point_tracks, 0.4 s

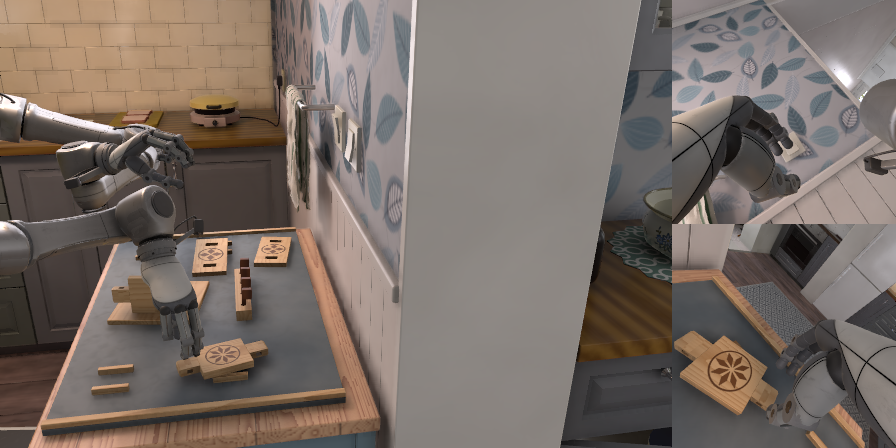R -260 201 1018, 0 93 37, 48 33 -81, 47, tips 13 19 134, 26 82 135, 7 82 135, -11 44 71. L -301 -100 1144, 86 51 -1, -46 78 42, 34, tips 14 -26 134, 25 -76 135, 7 -76 135, -11 -43 72. Base. Camera 1467, 0 -93 -37
0: (177.2, 277.3, 0.973)
1: (178.7, 330.2, 1.045)
2: (189.4, 349.3, 0.991)
3: (0.013, 0.019, 0.134)
4: (0.026, 0.082, 0.135)
5: (0.007, 0.082, 0.135)
6: (-0.011, 0.044, 0.071)
10: (126.4, 139.5, 1.145)
11: (174.7, 182.5, 1.156)
12: (184.4, 159.8, 1.133)
13: (0.014, -0.026, 0.134)
14: (0.025, -0.076, 0.135)
15: (0.007, -0.076, 0.135)
16: (-0.011, -0.043, 0.072)
base: (0.000, 0.000, 0.000)

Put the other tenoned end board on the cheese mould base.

0: (177.7, 283.7, 0.980)
1: (179.9, 336.0, 1.052)
2: (188.4, 355.6, 0.996)
3: (0.014, 0.019, 0.134)
10: (126.1, 139.4, 1.145)
11: (174.3, 182.4, 1.155)
12: (184.1, 159.7, 1.133)
14: (0.025, -0.075, 0.135)
15: (0.007, -0.075, 0.135)
16: (-0.011, -0.043, 0.071)
